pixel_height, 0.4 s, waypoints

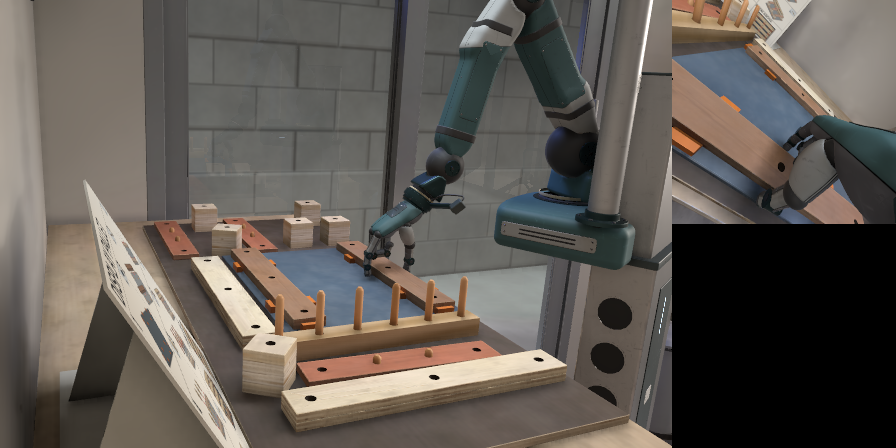R 123 377 1189, 0 100 4, -96 1 -30, 45, tips 15 6 125, 15 89 126, 6 43 71. Base. Camera 414, 1 24 97, 100 -5 0

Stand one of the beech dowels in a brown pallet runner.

R388250074500500500499t500500500i500498500m500500503 B500500500
